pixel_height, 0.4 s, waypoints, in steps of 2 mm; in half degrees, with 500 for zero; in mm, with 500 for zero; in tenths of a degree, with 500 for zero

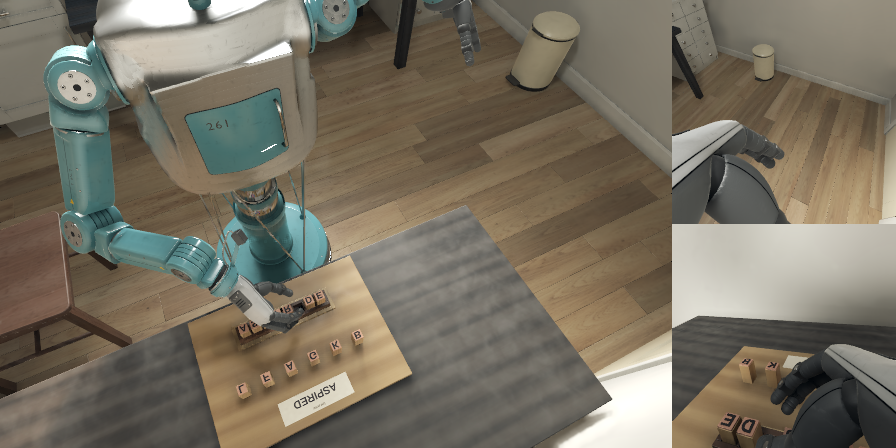R -95 790 278, 63 72 29, 38 3 -92, 32, tips 15 23 124, 24 70 125, 7 70 126. L 258 481 667, 42 75 -52, -34 -40 -85, 96, tips 15 12 123, 21 -106 124, 4 -106 125. Base. Camera 1675, 0 86 51, 100 0 0

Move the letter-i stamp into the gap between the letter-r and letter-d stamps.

R274314432499500502499t500500500i500501500m500500500 L471052597
